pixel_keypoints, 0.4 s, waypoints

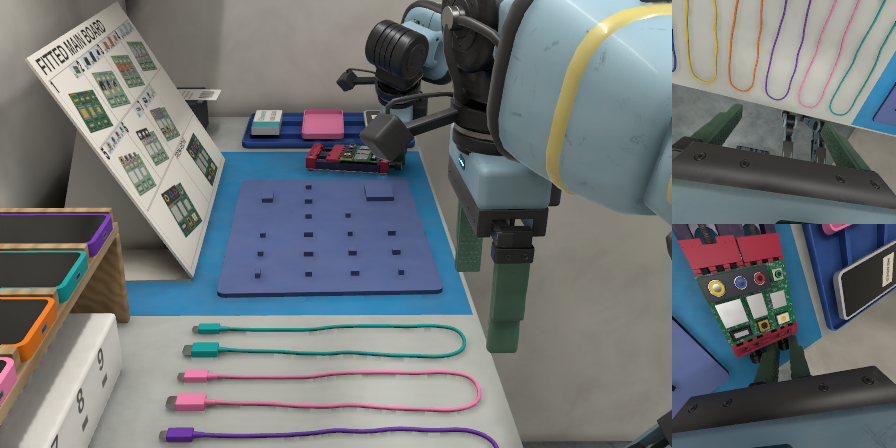R 106 -119 1239, 8 65 76, 16 -76 63, 15. L 114 53 573, 0 91 41, -4 -41 91, 110. Base. Camera 426, 0 -91 -41

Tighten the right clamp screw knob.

R564289532562397501563388504 L659378500 B500500500
